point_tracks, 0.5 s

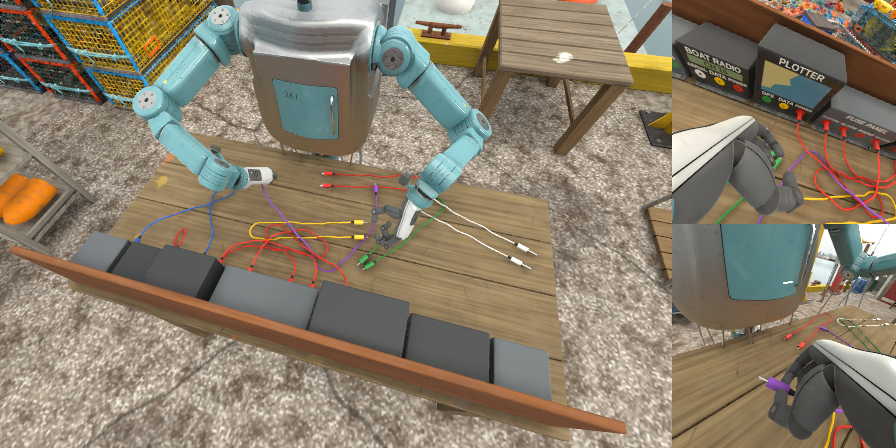R -242 -138 977, -17 11 98, 97 -17 19, 1, tips 18 34 106, 19 57 107, 6 45 63. L 97 11 796, -78 11 62, -18 -98 -6, 14, tips 17 -26 107, 17 -67 108, 7 -43 74. Base. Camera 1672, -3 -51 -86
0: (257.9, 170.3, 0.860)
1: (257.5, 181.2, 0.975)
2: (264.2, 180.2, 0.979)
3: (0.018, 0.034, 0.106)
4: (0.019, 0.057, 0.107)
5: (0.006, 0.045, 0.063)
10: (414.2, 222.2, 0.721)
11: (370.5, 220.9, 0.795)
12: (372.8, 233.5, 0.797)
13: (0.017, -0.026, 0.107)
14: (0.017, -0.067, 0.108)
15: (0.007, -0.043, 0.074)
base: (0.000, 0.000, 0.000)

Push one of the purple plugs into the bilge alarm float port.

0: (231.5, 177.6, 0.847)
1: (242.8, 184.4, 0.967)
2: (248.4, 186.8, 0.966)
3: (0.019, 0.046, 0.100)
4: (0.020, 0.047, 0.101)
10: (414.1, 222.2, 0.722)
11: (370.5, 220.9, 0.795)
12: (372.8, 233.6, 0.797)
